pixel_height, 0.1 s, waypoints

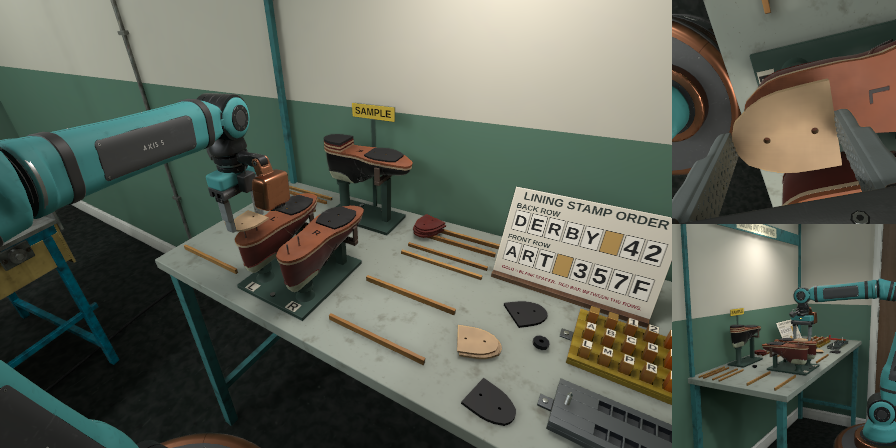R -231 418 733, 0 100 1, 58 -1 81, 72. Camera 611, -4 52 85, 100 7 0

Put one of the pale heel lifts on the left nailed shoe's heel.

R245219186501500500489
